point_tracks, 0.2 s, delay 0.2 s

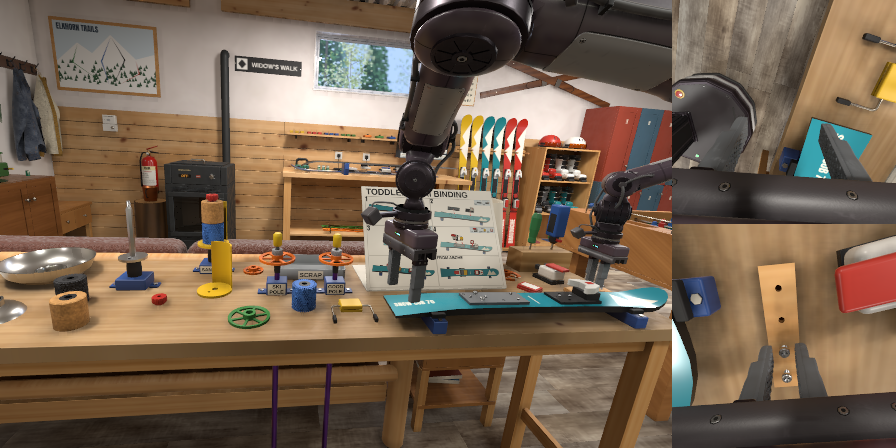R 755 167 964, -6 97 24, -14 -24 96, 20. L 129 121 634, -6 97 24, -34 -24 91, 68. Base. Camera 385, 6 -97 -24
0: (603.6, 240.8, 0.936)
1: (599.6, 283.0, 0.945)
2: (587.4, 277.4, 0.983)
10: (409.2, 225.3, 0.606)
11: (390.8, 276.8, 0.674)
12: (415.1, 295.8, 0.594)
base: (0.000, 0.000, 0.000)

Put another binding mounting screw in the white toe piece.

0: (603.4, 242.1, 0.936)
1: (596.2, 282.8, 0.955)
2: (590.0, 279.9, 0.975)
10: (409.3, 225.3, 0.605)
11: (390.9, 276.8, 0.674)
12: (415.2, 295.9, 0.594)
